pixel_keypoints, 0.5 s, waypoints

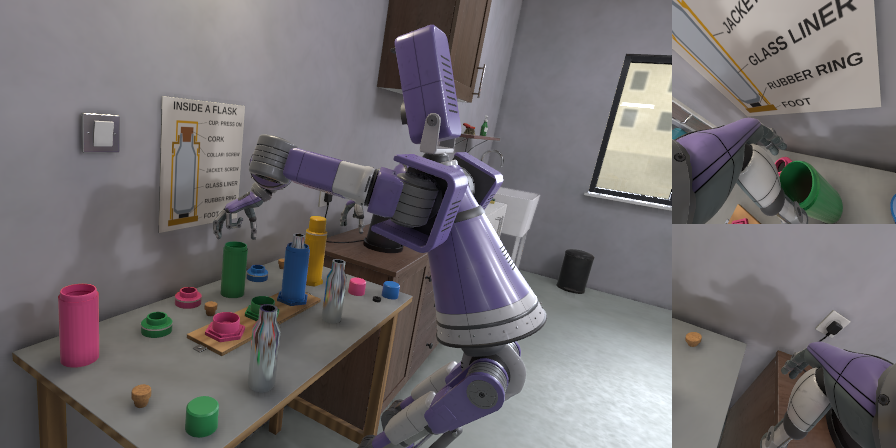R 61 9 1622, -13 96 25, -60 -28 75, 85, tips 14 -3 124, 24 96 126, 7 97 125, -10 40 66. L -296 31 1284, -13 96 24, 96 6 27, 84, tips 15 3 124, 24 -96 126, 6 -97 125, -10 -40 66. Base. Camera 571, 13 -96 -24

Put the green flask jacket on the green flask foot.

R519456500t500500500i500499500m500500500r500500500 L402475506416534505383532508t500494501i499501500m500502500r500500499
